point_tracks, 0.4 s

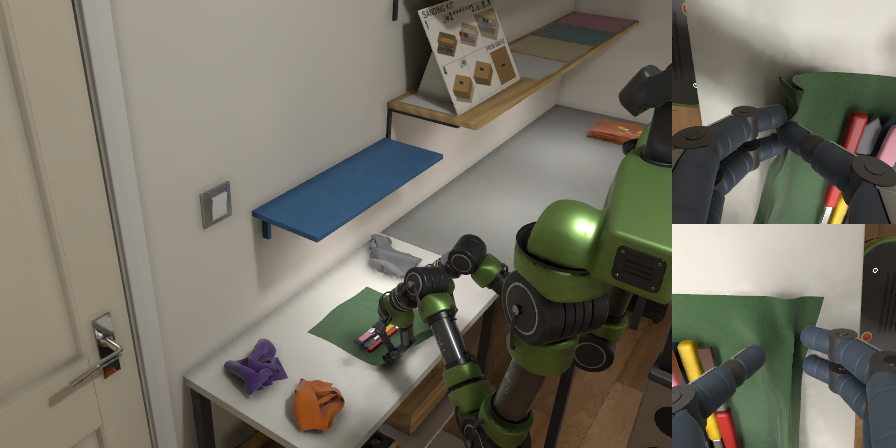R 251 243 1711, -1 87 50, 78 32 -54, 25, tips 0 -22 145, 12 20 147, -12 21 146. L 137 300 1589, -2 87 50, -78 -32 53, 0, tips 0 4 142, 12 -7 145, -12 -5 145. Camera 1093, 1 -87 -50
0: (436.6, 278.9, 1.651)
1: (425.1, 314.0, 1.723)
2: (440.2, 320.9, 1.699)
3: (0.000, -0.022, 0.145)
4: (0.012, 0.020, 0.147)
5: (-0.012, 0.021, 0.146)
10: (395.3, 308.0, 1.530)
11: (388.7, 346.6, 1.594)
12: (395.7, 350.1, 1.584)
13: (0.000, 0.004, 0.142)
14: (0.012, -0.007, 0.145)
15: (-0.012, -0.005, 0.145)

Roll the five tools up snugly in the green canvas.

0: (438.1, 281.4, 1.651)
1: (424.5, 315.4, 1.726)
2: (443.8, 324.4, 1.695)
3: (0.000, -0.026, 0.146)
4: (0.012, 0.025, 0.147)
5: (-0.012, 0.025, 0.147)
10: (395.2, 308.0, 1.530)
11: (388.7, 346.6, 1.595)
12: (395.6, 350.1, 1.584)
13: (0.000, -0.004, 0.138)
14: (0.012, 0.002, 0.141)
15: (-0.012, 0.002, 0.142)
